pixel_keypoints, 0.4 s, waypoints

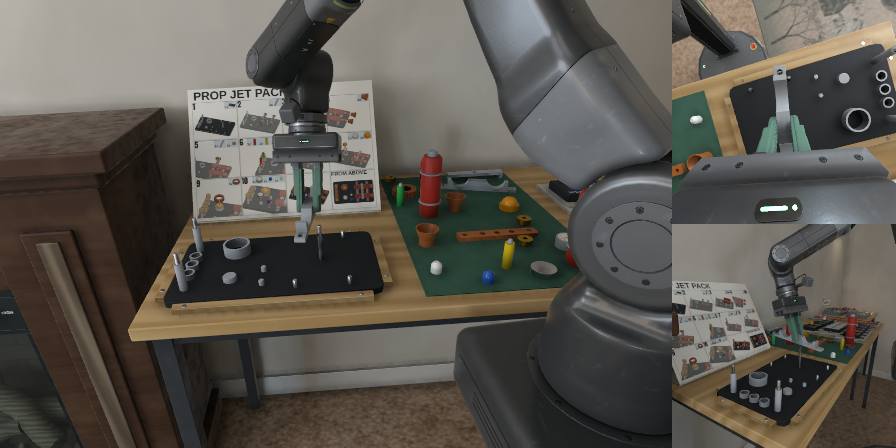R -47 -32 751, 2 99 10, -99 0 15, 17. Camera 1229, -4 -89 -45

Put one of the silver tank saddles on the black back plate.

R453415534463517530452518522
